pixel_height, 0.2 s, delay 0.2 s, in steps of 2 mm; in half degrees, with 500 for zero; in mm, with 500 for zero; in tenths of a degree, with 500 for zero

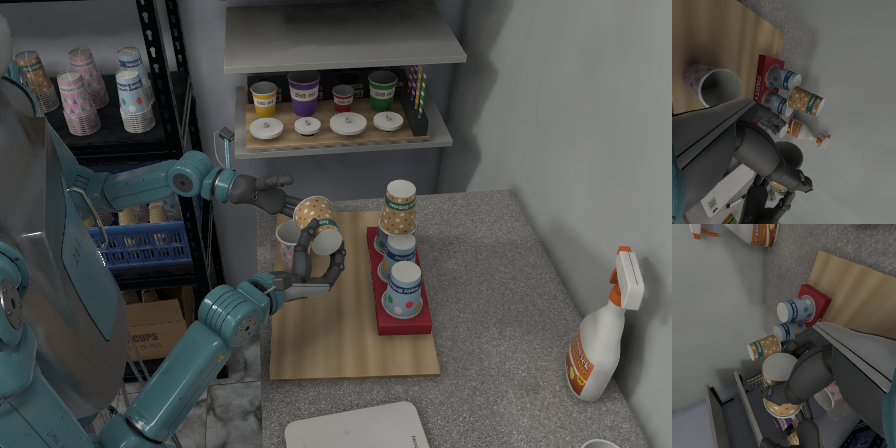R -12 676 720, 31 -32 90, 60 80 8, 48, tips 15 14 125, 21 76 125, 4 78 125. L -52 673 825, 77 -40 -49, -54 -82 -19, 88, tips 15 5 125, 21 -98 126, 4 -98 126. Base. Camera 1812, 0 67 74, 100 -1 0

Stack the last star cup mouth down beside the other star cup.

R341233572468496485485t500503500i500498500m500498500 L293170576498496499501t500500500i500501500m500500500
